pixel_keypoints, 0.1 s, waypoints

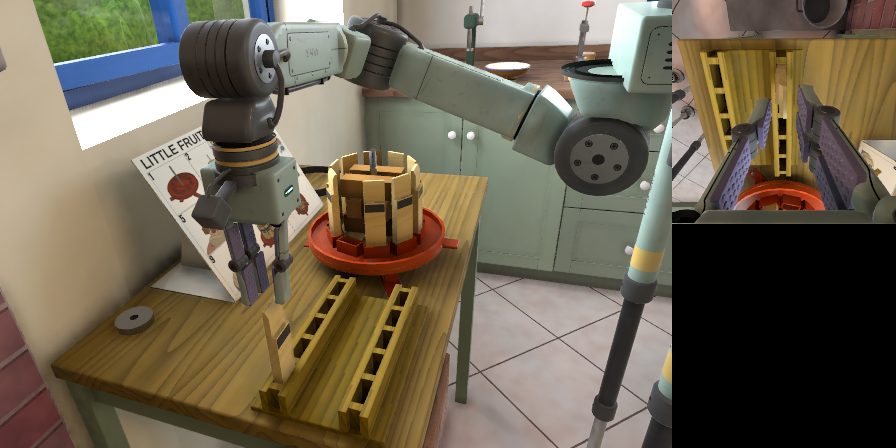R -78 69 545, 7 89 46, -93 -11 36, 23. Base. Camera 1259, -7 -89 -46

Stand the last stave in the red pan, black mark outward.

R420474522451618520418608519 B500500500
